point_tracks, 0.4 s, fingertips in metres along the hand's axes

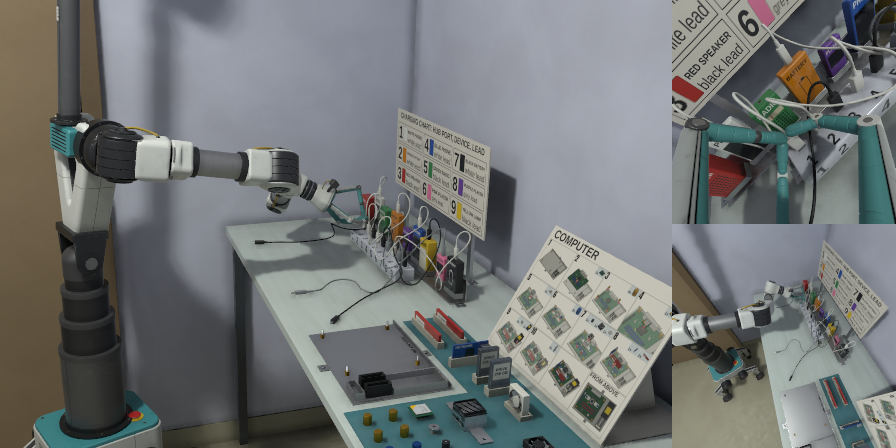R 110 -10 2397, 88 42 23, -40 91 -12, 2, tips 0 -2 167, 13 1 169, -8 2 165. Base. Camera 796, 1 -95 -31
0: (336.4, 203.2, 2.369)
1: (372.3, 216.6, 2.399)
2: (369.4, 223.2, 2.396)
3 thumb: (0.000, -0.002, 0.167)
4 index: (0.013, 0.001, 0.169)
5 middle: (-0.008, 0.002, 0.165)
base: (0.000, 0.000, 0.000)

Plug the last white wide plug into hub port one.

0: (336.0, 209.5, 2.373)
1: (371.6, 223.3, 2.403)
2: (369.0, 229.2, 2.400)
3 thumb: (0.000, 0.003, 0.164)
4 index: (0.004, 0.002, 0.164)
5 middle: (-0.004, 0.003, 0.165)
